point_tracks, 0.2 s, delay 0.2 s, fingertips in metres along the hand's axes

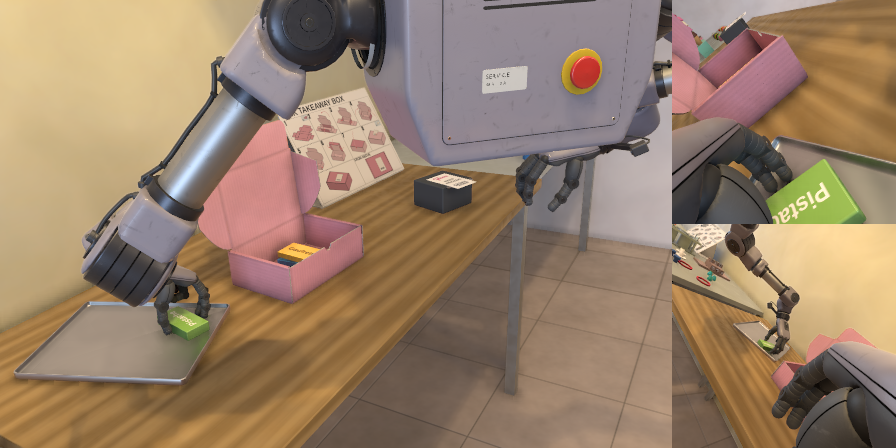R 379 -43 1138, -28 89 34, -96 -25 -15, 34, tips 15 22 125, 23 71 126, 5 71 125, -13 72 122, -33 72 109. L -290 182 1178, 6 93 37, -66 32 -68, 62, tips 15 -8 124, 24 -86 125, 5 -85 125, -11 -40 66, -27 -37 60. Base. Camera 1387, -6 -93 -37
0: (566.6, 138.5, 1.097)
1: (553.2, 203.3, 1.142)
2: (526.4, 195.8, 1.134)
3 thumb: (0.015, 0.022, 0.125)
4 index: (0.023, 0.071, 0.126)
5 middle: (0.005, 0.071, 0.125)
6 ring: (-0.013, 0.072, 0.122)
7 little: (-0.033, 0.072, 0.109)
10: (173.4, 261.3, 1.133)
11: (165.3, 327.2, 1.150)
12: (201.0, 309.1, 1.206)
13 thumb: (0.015, -0.008, 0.124)
14 index: (0.024, -0.086, 0.125)
15 middle: (0.005, -0.085, 0.125)
16 ring: (-0.011, -0.040, 0.066)
17 little: (-0.027, -0.037, 0.060)
base: (0.000, 0.000, 0.000)

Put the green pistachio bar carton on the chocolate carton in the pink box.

3 thumb: (0.015, 0.021, 0.125)
4 index: (0.022, 0.072, 0.126)
7 little: (-0.034, 0.073, 0.110)
10: (173.2, 261.0, 1.133)
11: (167.3, 325.8, 1.153)
12: (198.7, 309.9, 1.202)
13 thumb: (0.015, -0.013, 0.124)
14 index: (0.024, -0.081, 0.125)
15 middle: (0.005, -0.080, 0.125)
16 ring: (-0.011, -0.041, 0.066)
17 little: (-0.027, -0.037, 0.059)
